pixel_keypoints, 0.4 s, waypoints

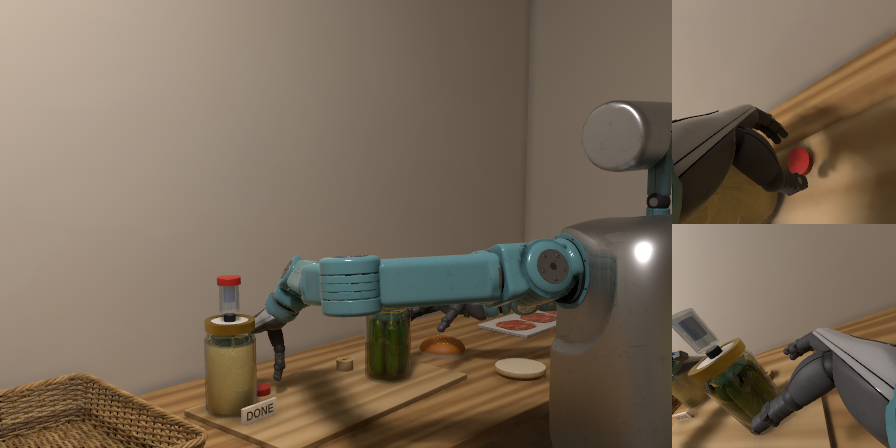R 187 208 1645, -78 41 -48, -56 -10 82, 96, tips 16 -12 123, 21 104 125, 4 106 126. L -148 287 1508, 0 99 13, 90 5 -44, 63, tips 15 -8 124, 21 -86 125, 4 -86 125. Base. Camera 529, -1 -99 -13

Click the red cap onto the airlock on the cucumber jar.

Rt500500500i500501500m500500500 L422630500440724501407715499t501497500i500502500m500502500 B500500500
